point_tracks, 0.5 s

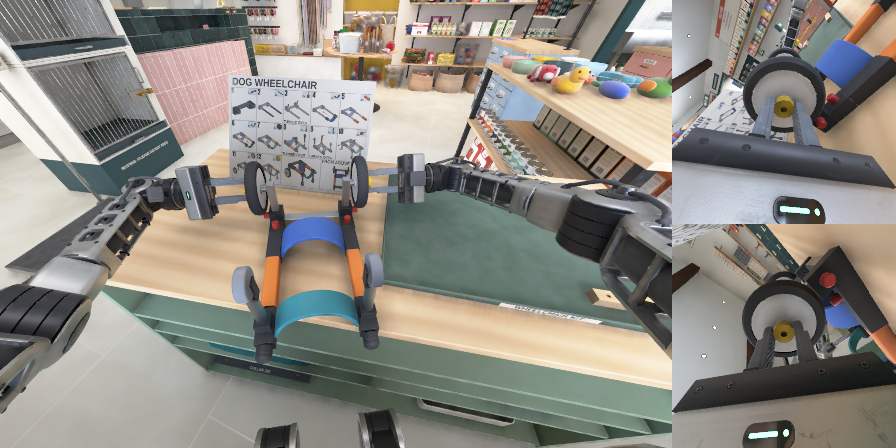R 80 -98 533, -99 7 -8, 6 98 16, 27. L -204 -76 510, 99 -8 8, 5 93 37, 26. Base. Head -7 43. Camera 406, 0 -73 -69
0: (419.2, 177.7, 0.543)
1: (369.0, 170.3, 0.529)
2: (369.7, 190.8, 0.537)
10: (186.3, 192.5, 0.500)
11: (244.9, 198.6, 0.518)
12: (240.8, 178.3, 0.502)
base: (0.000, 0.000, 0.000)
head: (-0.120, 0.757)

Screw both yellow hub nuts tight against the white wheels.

0: (419.4, 177.1, 0.542)
1: (371.1, 170.2, 0.509)
2: (367.8, 190.2, 0.557)
10: (186.4, 192.9, 0.501)
11: (242.5, 200.4, 0.500)
12: (243.4, 178.0, 0.521)
base: (0.000, 0.000, -0.001)
